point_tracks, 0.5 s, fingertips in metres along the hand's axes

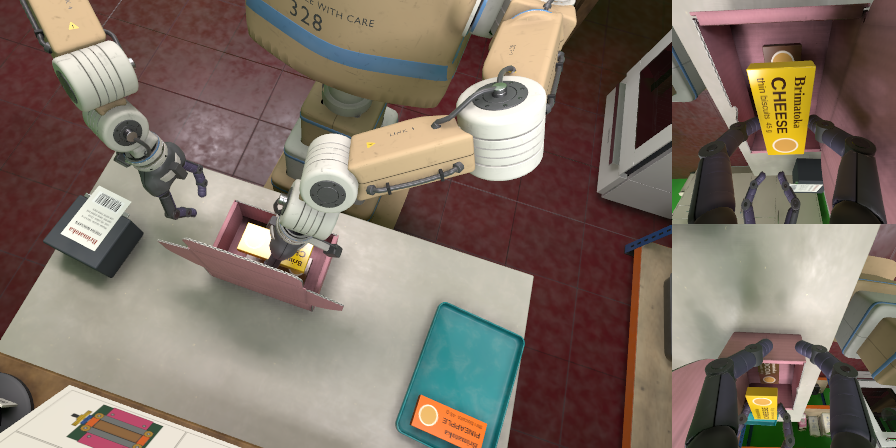R -267 -43 803, 18 43 89, 32 -88 36, 26, tips 0 -21 146, 0 21 147. L -110 41 775, -32 26 91, -32 88 -36, 51, tips 0 34 146, 0 -33 146. Base. Camera 854, 6 -36 -93
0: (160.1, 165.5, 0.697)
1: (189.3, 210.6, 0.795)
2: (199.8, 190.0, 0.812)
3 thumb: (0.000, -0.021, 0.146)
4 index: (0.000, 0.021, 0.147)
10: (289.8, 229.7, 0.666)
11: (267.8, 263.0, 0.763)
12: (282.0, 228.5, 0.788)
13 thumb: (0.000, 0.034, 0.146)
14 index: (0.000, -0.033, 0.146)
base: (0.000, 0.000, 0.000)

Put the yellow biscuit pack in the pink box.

0: (160.1, 165.7, 0.697)
1: (189.3, 210.8, 0.795)
2: (199.8, 190.0, 0.812)
10: (291.0, 244.1, 0.732)
11: (272.2, 269.7, 0.831)
12: (282.5, 244.4, 0.851)
13 thumb: (0.000, 0.027, 0.145)
14 index: (0.000, -0.024, 0.145)
